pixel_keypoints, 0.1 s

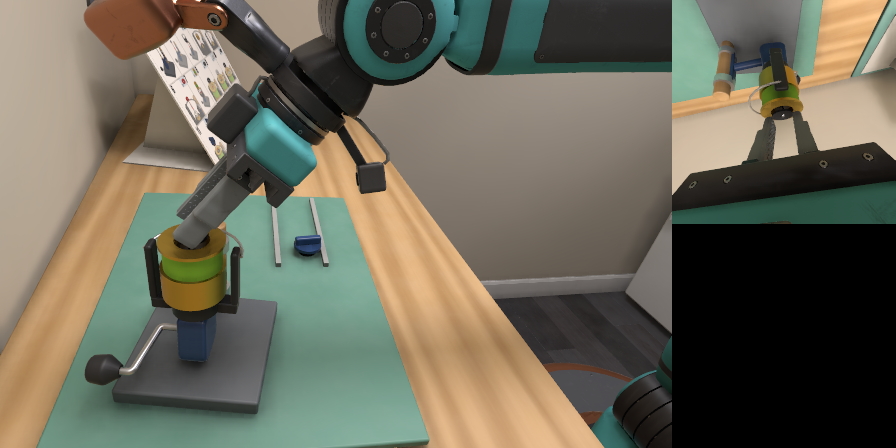R -122 -3 385, -70 67 25, 21 53 -82, 26. Base. Camera 408, 11 -85 -52

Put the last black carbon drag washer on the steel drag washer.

R450345503359478498356516508 B500500500
